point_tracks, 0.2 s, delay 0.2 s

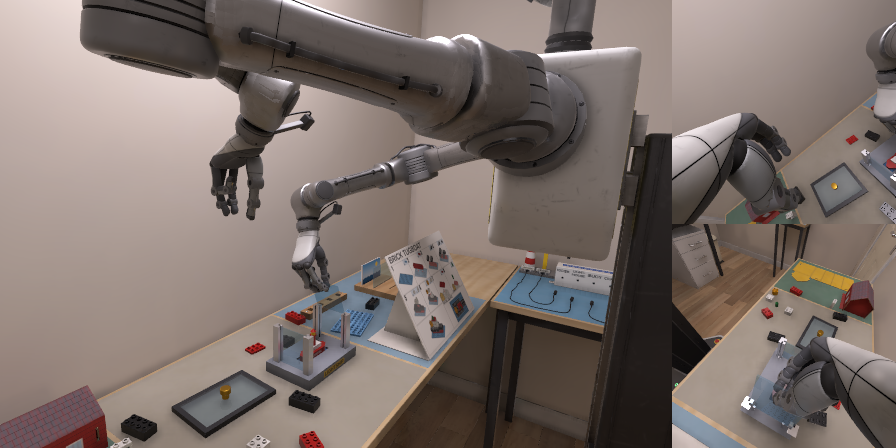R -30 161 1080, 43 85 31, -48 51 -71, 0, tips 18 46 134, 24 60 134, 6 59 133, -11 41 63. L -179 -28 769, -2 98 21, 78 15 -61, 47, tips 13 -19 134, 26 -82 136, 7 -83 136, -11 -43 71. Base. Camera 1387, 2 -98 -21
0: (303.1, 246.1, 1.043)
1: (325.6, 281.6, 1.088)
2: (321.7, 286.2, 1.073)
3: (0.018, 0.046, 0.134)
4: (0.024, 0.060, 0.134)
5: (0.006, 0.059, 0.133)
6: (-0.011, 0.041, 0.063)
10: (237.8, 143.2, 0.744)
11: (251.5, 210.5, 0.749)
12: (228.8, 206.1, 0.790)
13: (0.013, -0.019, 0.134)
14: (0.026, -0.082, 0.136)
15: (0.007, -0.083, 0.136)
16: (-0.011, -0.043, 0.071)
base: (0.000, 0.000, 0.000)

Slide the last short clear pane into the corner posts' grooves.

0: (308.6, 243.1, 1.062)
1: (328.0, 281.2, 1.097)
2: (324.1, 285.1, 1.082)
3: (0.022, 0.063, 0.127)
4: (0.023, 0.052, 0.131)
5: (0.006, 0.052, 0.129)
6: (-0.011, 0.041, 0.064)
10: (237.8, 143.2, 0.744)
11: (251.4, 210.6, 0.748)
12: (228.7, 206.2, 0.790)
15: (0.007, -0.084, 0.136)
